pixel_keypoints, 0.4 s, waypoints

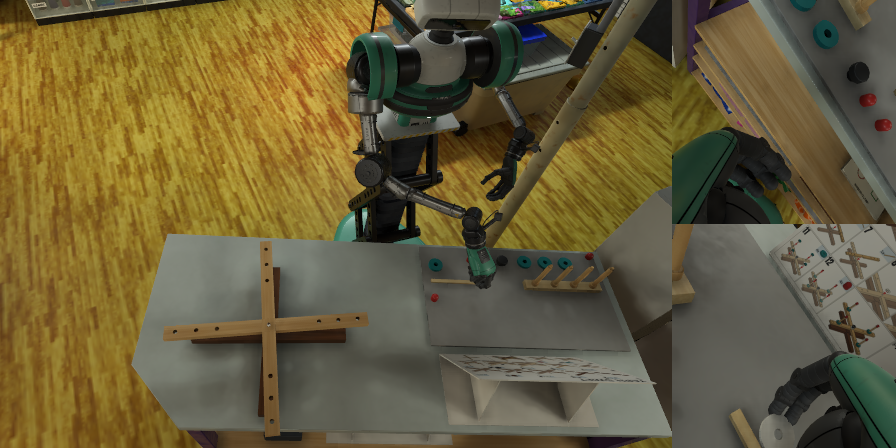R 446 169 1384, -8 58 81, 49 73 -48, 27, tips 15 25 124, 24 65 125, 6 67 125, -10 40 61, -21 39 55. L 540 -121 1546, -86 51 6, -49 -80 -34, 52, tips 15 -13 124, 21 -80 125, 4 -81 125, -12 -80 121, -27 -83 110. Base. Camera 2077, 8 -59 -80

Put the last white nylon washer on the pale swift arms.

R629568450614591452619604455t501510498i499495499m500495498r500501497l500501498 L680422500646435500654460500t500501500i500500500m500499500r500500500l500501500 B500500500
